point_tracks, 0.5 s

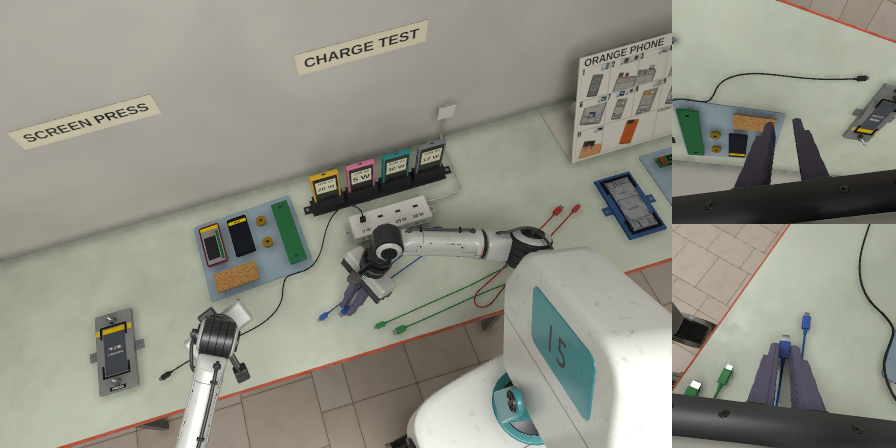R 32 207 1207, -30 65 69, -62 -69 38, 15. L -253 217 1058, -21 11 97, -76 61 -23, 25. Base. Camera 1215, -7 -44 -90
0: (364.2, 278.3, 1.123)
1: (352.1, 311.2, 1.200)
2: (343.4, 300.7, 1.213)
10: (218.3, 328.1, 0.941)
11: (211.0, 329.0, 1.053)
12: (227.7, 315.6, 1.063)
base: (0.000, 0.000, 0.000)

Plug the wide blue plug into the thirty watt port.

0: (375.9, 252.4, 1.081)
1: (377.1, 275.7, 1.183)
2: (370.1, 271.6, 1.189)
10: (218.3, 328.0, 0.941)
11: (211.1, 328.9, 1.053)
12: (227.7, 315.6, 1.063)
